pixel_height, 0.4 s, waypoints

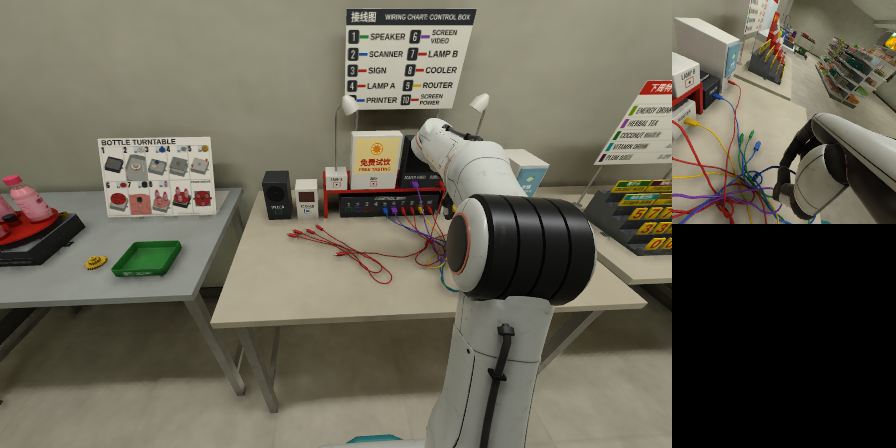R 370 462 628, 3 99 13, 98 0 -19, 0, tips 25 57 155, 27 73 157, 10 64 89, -14 61 79, -31 60 72. Base. Head -3 37. Camera 622, 0 60 80, 100 0 0

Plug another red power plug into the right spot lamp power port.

R464197245512450513500t501510495i502490495m500500500r499500500l501500500 B500500500
